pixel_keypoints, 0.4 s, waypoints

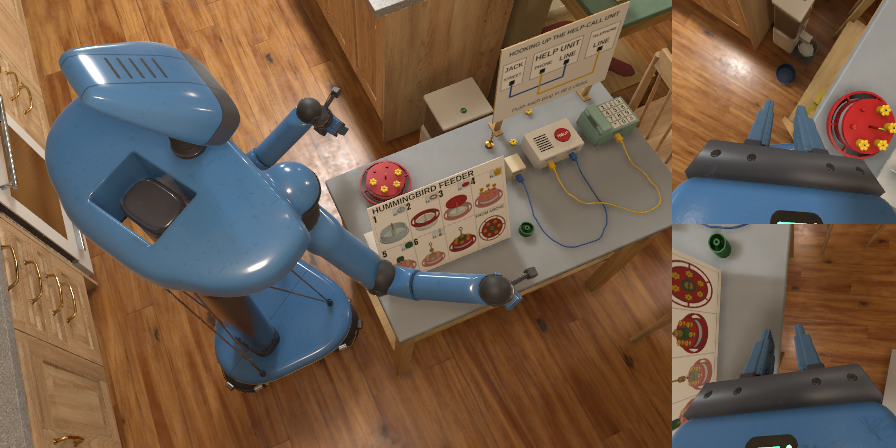R 476 187 1582, 41 12 90, 60 71 -37, 31. L 12 -314 1858, 40 6 92, 70 63 -34, 30. Base. Camera 1690, -7 -42 -91

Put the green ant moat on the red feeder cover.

R663598500 L487342500 B496476554
